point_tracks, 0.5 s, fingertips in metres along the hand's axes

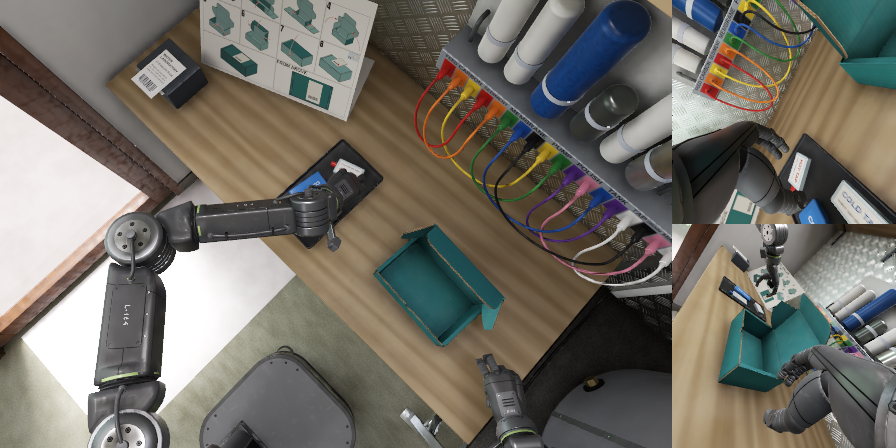R 293 297 867, 7 -3 100, -17 -99 -2, 38, tips 13 14 104, 20 65 106, 5 65 105, -8 33 56, -18 33 50. L 17 -68 978, -13 -2 99, -82 57 -9, 49, tips 12 -8 104, 20 -71 105, 5 -70 105, -8 -34 55, -18 -32 50. Base. Camera 1059, 0 -22 -98
0: (503.0, 401.4, 0.747)
1: (486.7, 389.3, 0.867)
2: (481.9, 360.2, 0.866)
3 thumb: (0.013, 0.014, 0.104)
4 index: (0.020, 0.065, 0.106)
5 middle: (0.005, 0.065, 0.105)
6 ring: (-0.008, 0.033, 0.056)
7 little: (-0.018, 0.033, 0.050)
10: (351.9, 189.6, 0.859)
11: (330.0, 201.3, 0.975)
12: (355.5, 183.7, 0.981)
13 thumb: (0.012, -0.008, 0.104)
14 index: (0.020, -0.071, 0.105)
15 middle: (0.005, -0.070, 0.105)
16 ring: (-0.008, -0.034, 0.055)
17 little: (-0.018, -0.032, 0.050)
base: (0.000, 0.000, 0.000)

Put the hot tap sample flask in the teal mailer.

0: (511.0, 408.6, 0.739)
1: (493.9, 394.3, 0.860)
2: (487.9, 365.3, 0.858)
7 little: (-0.017, 0.033, 0.050)
10: (370.4, 156.7, 0.899)
11: (341.2, 176.9, 1.006)
12: (356.8, 152.3, 1.019)
17 little: (-0.017, -0.032, 0.049)
